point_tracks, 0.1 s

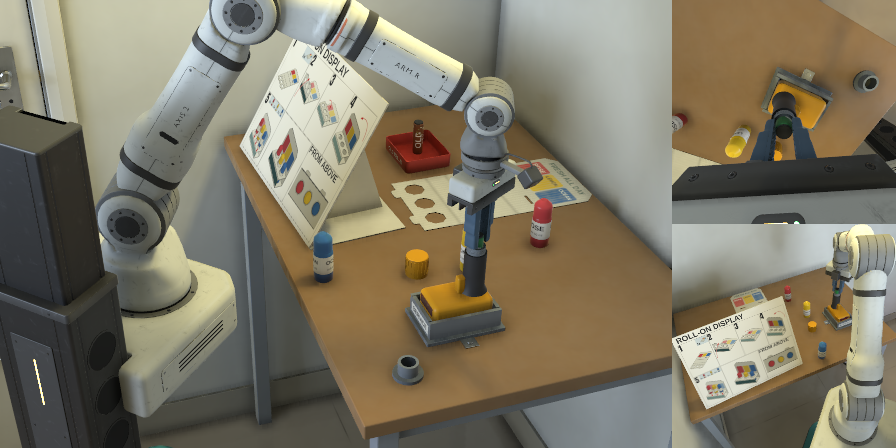R 220 20 1569, 0 84 54, -68 40 -62, 20. Base. Camera 1024, -1 -84 -54
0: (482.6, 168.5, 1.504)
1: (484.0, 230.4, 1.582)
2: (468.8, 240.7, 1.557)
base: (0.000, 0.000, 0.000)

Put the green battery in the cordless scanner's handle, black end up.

0: (482.7, 169.9, 1.506)
1: (480.3, 234.2, 1.577)
2: (472.7, 239.4, 1.565)
